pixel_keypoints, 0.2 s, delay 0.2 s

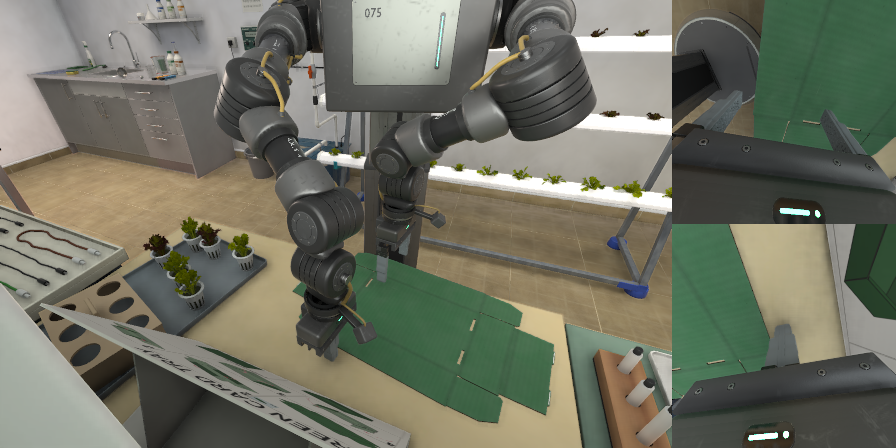R -10 235 585, 4 83 56, -55 49 -68, 0. L 136 91 755, 1 86 51, -55 43 -71, 110. Base. Camera 533, -4 -83 -55

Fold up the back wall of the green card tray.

R490627509497686508491698508 L560493504544581504567538503 B500500500
